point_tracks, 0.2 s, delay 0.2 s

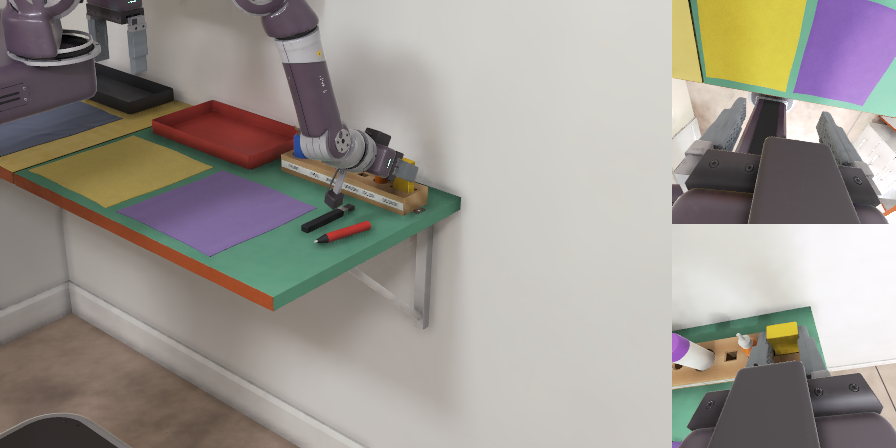R 112 -95 1764, 58 17 80, 74 29 -60, 35. L -372 -283 1734, -1 90 44, 75 30 -59, 94. Base. Camera 767, 0 -90 -44
0: (361.0, 153.3, 1.668)
1: (387.0, 164.5, 1.781)
2: (411.8, 172.7, 1.747)
10: (112.1, -11.6, 1.681)
11: (139.5, 65.0, 1.700)
12: (98.3, 51.8, 1.768)
base: (0.000, 0.000, 0.000)

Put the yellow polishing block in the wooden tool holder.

0: (361.1, 159.2, 1.673)
1: (389.2, 170.8, 1.782)
2: (409.6, 177.7, 1.755)
10: (111.8, -11.6, 1.681)
11: (139.3, 65.0, 1.700)
12: (98.1, 51.7, 1.768)
